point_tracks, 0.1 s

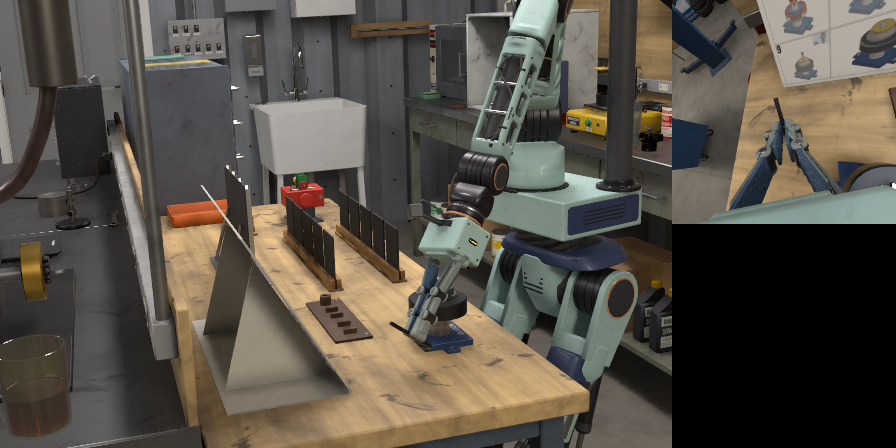R 129 162 1378, -41 88 -25, -51 1 86, 6. Base. Camera 1419, -5 -97 -24
0: (445.6, 258.4, 1.408)
1: (421.8, 326.8, 1.366)
2: (412.0, 325.3, 1.389)
base: (0.000, 0.000, 0.000)

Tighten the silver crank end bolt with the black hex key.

0: (459.0, 255.6, 1.414)
1: (426.6, 316.7, 1.364)
2: (421.2, 317.7, 1.383)
